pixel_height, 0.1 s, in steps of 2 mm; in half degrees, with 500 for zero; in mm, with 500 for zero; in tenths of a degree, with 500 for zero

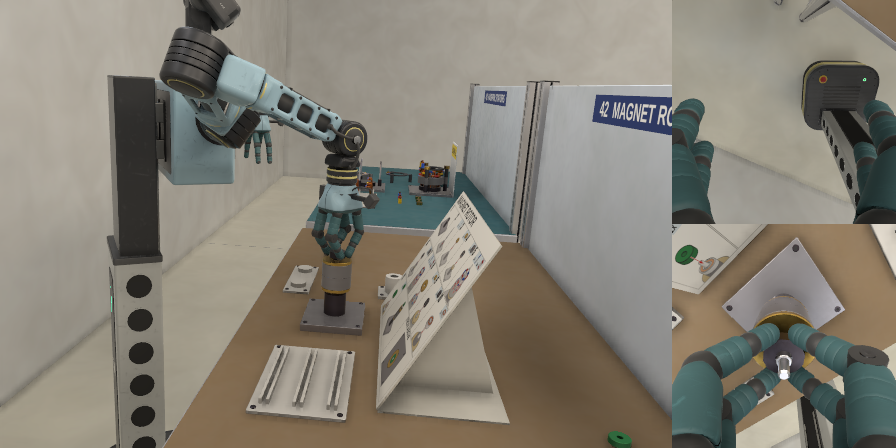R 19 318 1112, -1 100 0, -69 -1 -72, 5, tips 19 -11 130, 19 11 130, -19 10 130, -19 -10 130. L -239 238 1873, 0 100 0, 41 0 -91, 112, tips 19 66 131, 19 -66 131, -19 -66 131, -19 66 131. Base. Camera 1314, 1 23 97, 100 -5 0

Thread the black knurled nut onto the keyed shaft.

R337249498500499500495t500503499i500494498m500495498r500505498 L257156538500500500500 B500500500
